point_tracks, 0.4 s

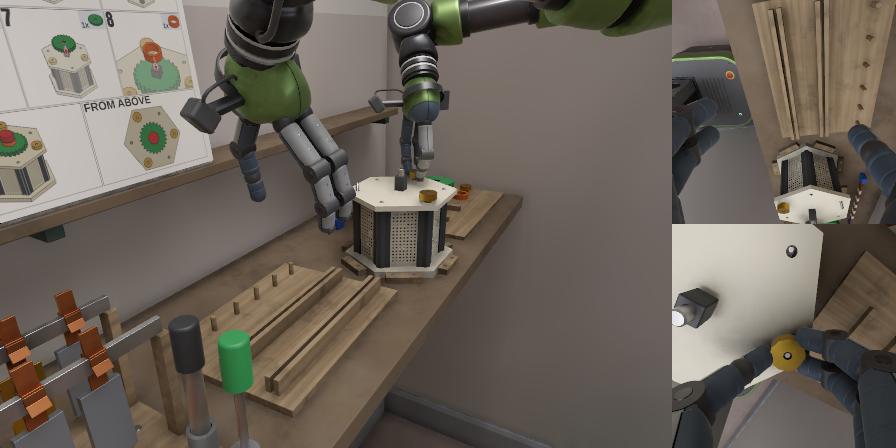R 141 -94 813, 2 92 39, -11 -39 91, 16, tips 0 -16 144, 12 17 146, -12 16 146. L -44 -25 473, 17 85 50, -72 -23 65, 99, tips 0 59 146, 12 -58 147, -12 -57 147. Base. Camera 351, -3 -93 -36
0: (419.8, 97.7, 0.765)
1: (419.2, 171.7, 0.796)
2: (413.8, 165.8, 0.829)
3: (0.000, -0.016, 0.144)
4: (0.012, 0.017, 0.146)
5: (-0.012, 0.016, 0.146)
10: (261.4, 79.0, 0.413)
11: (255.0, 187.5, 0.512)
12: (333.8, 211.4, 0.434)
13: (0.000, 0.059, 0.146)
14: (0.012, -0.058, 0.147)
15: (-0.012, -0.057, 0.147)
base: (0.000, 0.000, 0.000)

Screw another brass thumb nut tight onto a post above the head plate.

0: (418.1, 97.4, 0.767)
1: (413.7, 170.0, 0.805)
2: (417.7, 166.9, 0.822)
3: (0.000, 0.010, 0.131)
4: (0.012, -0.006, 0.136)
5: (-0.012, -0.006, 0.137)
10: (261.3, 79.1, 0.413)
11: (254.6, 187.6, 0.512)
12: (333.8, 211.6, 0.434)
15: (-0.012, -0.058, 0.147)
